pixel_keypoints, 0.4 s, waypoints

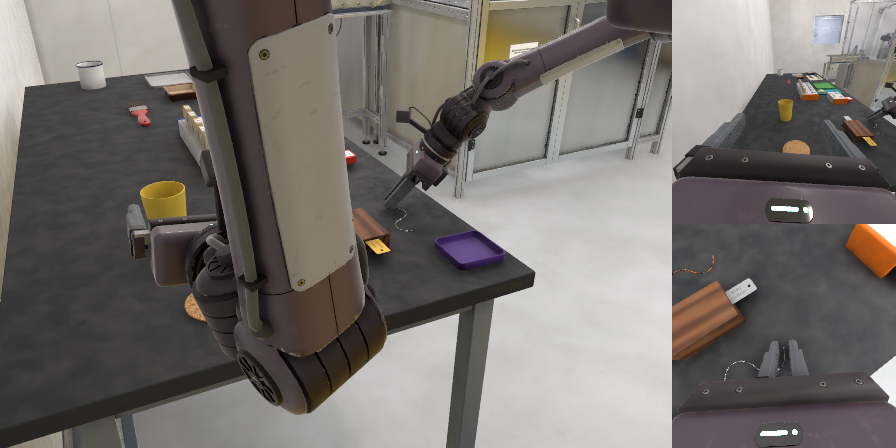R 108 -47 1123, -57 69 45, 12 -47 87, 14. L -144 -11 601, -39 -32 86, 92 -9 39, 110. Camera 1344, -2 -88 -47

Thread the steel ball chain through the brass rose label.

R594400503554472505555463501 L387546500
